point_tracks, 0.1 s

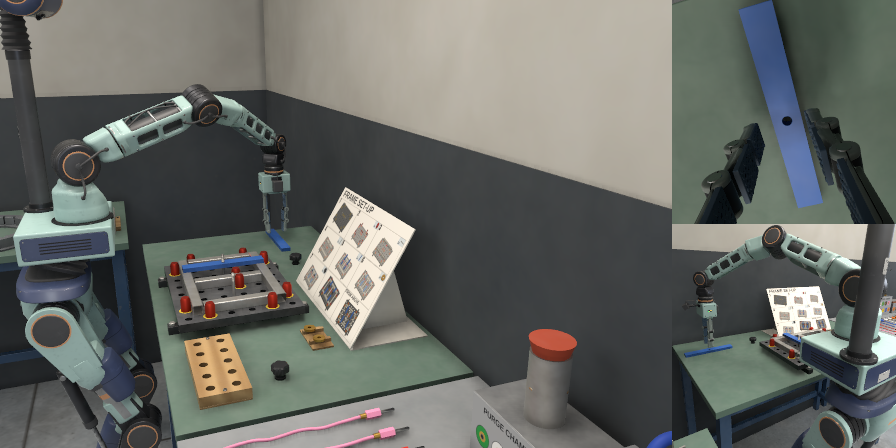R -204 5 2038, 1 96 29, 94 -11 33, 42. Base. Camera 1454, -1 -96 -29
0: (273.8, 190.1, 2.004)
1: (266.2, 225.4, 2.028)
2: (283.8, 223.4, 2.049)
base: (0.000, 0.000, 0.000)

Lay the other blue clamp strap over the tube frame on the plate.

0: (274.3, 194.7, 2.007)
1: (266.7, 229.9, 2.032)
2: (284.3, 227.9, 2.052)
